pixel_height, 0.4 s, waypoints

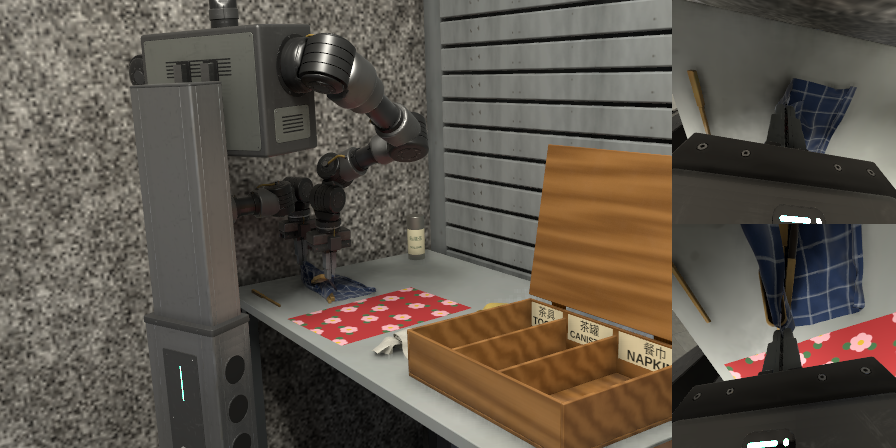R -48 563 2025, -3 100 6, 90 0 44, 2. L -130 565 2193, 0 100 0, 90 0 44, 2. Base. Camera 639, -1 21 98, 100 6 0

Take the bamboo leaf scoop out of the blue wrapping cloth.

R329273075500516500498 L301259074502525500498 B500500500
